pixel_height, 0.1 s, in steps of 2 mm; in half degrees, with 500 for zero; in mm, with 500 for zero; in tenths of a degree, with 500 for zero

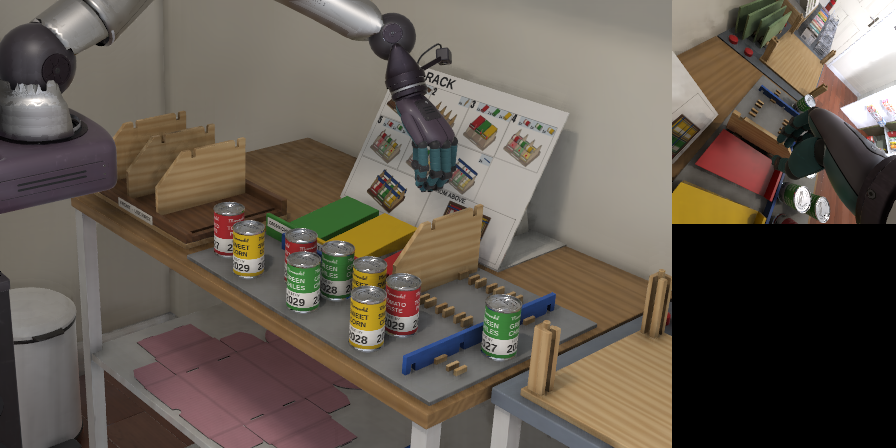R 175 650 1714, -8 99 9, 65 12 -75, 20, tips 15 29 125, 21 64 125, 4 64 125, -13 64 121, -27 67 109. Base. Camera 1662, 1 39 92, 100 -4 0

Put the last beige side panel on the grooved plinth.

R444196494500500500501t500500500r500500500l499500500 B500500500
